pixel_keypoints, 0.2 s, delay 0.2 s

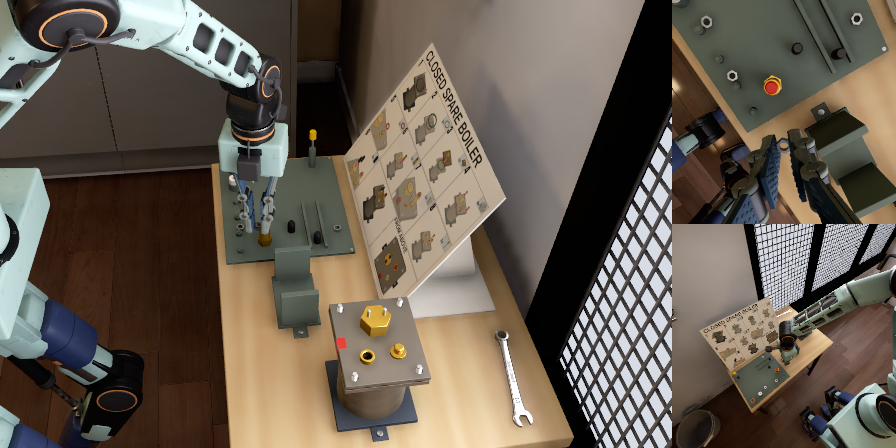R -129 -7 1194, -4 71 70, 99 10 -5, 12. Base. Camera 1735, 5 -71 -70

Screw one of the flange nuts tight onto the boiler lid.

R447387437441478440453476444 B500500500
